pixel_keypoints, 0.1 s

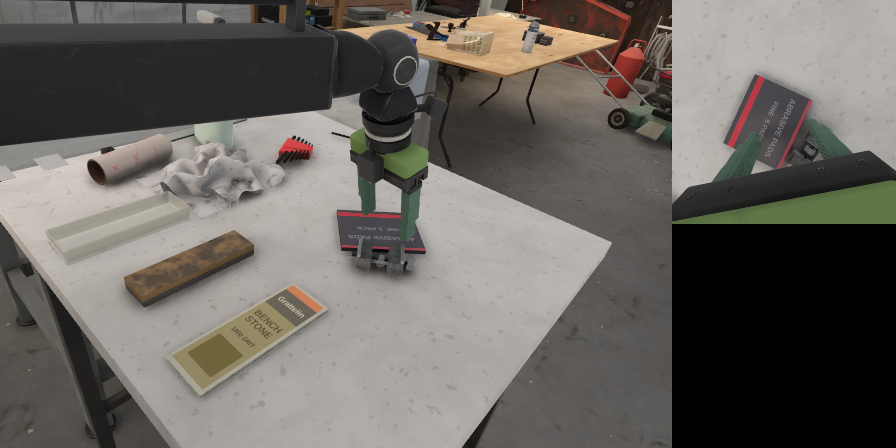R 83 -10 718, 7 73 68, 66 47 -58, 74. Camera 433, 10 -83 -55

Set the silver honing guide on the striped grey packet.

R552399489537475492571522475
